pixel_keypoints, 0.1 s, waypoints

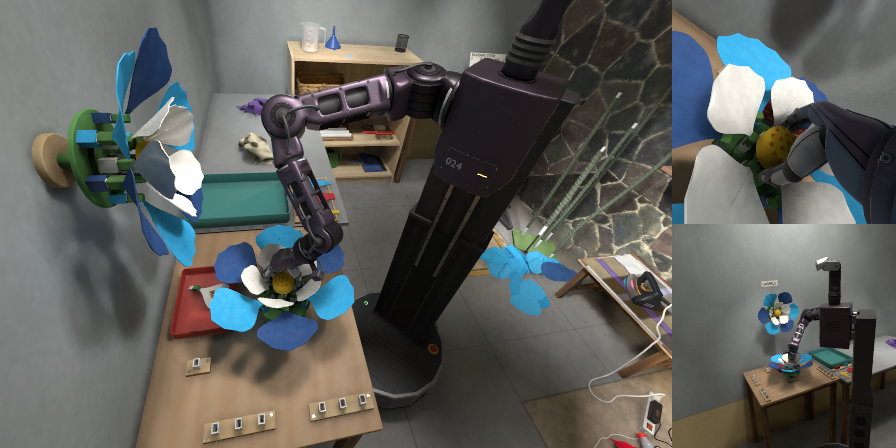R -136 149 781, -10 71 70, -99 -12 -2, 61, tips 13 3 104, 20 76 105, 5 76 106, -9 33 54, -18 33 49. Base. Camera 809, 10 -71 -70

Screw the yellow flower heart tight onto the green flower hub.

R446539501460578516434589485t500499500i500500500m500500500r500500500l500500499 B499500500
